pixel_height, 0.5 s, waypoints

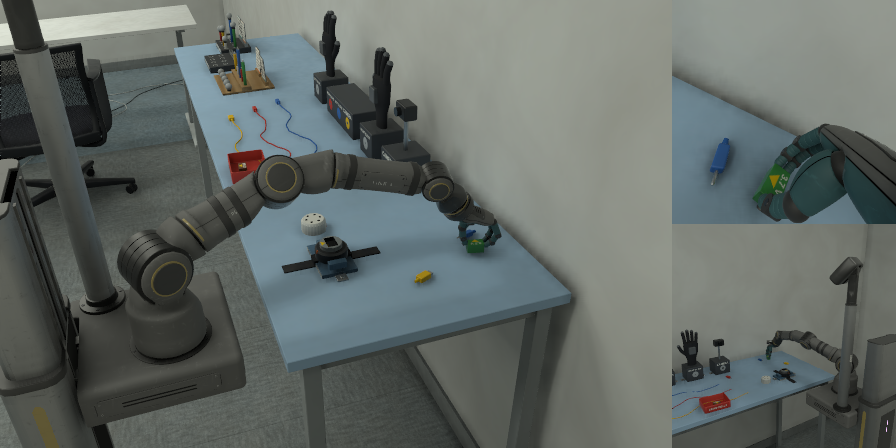R 278 766 1174, -1 97 24, 100 0 2, 31, tips 13 16 104, 18 60 105, 4 61 105. Base. Camera 795, -2 52 85, 100 4 0

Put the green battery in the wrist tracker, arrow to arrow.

R455219086495468488485t501515497i500490498m500495499 B500500500
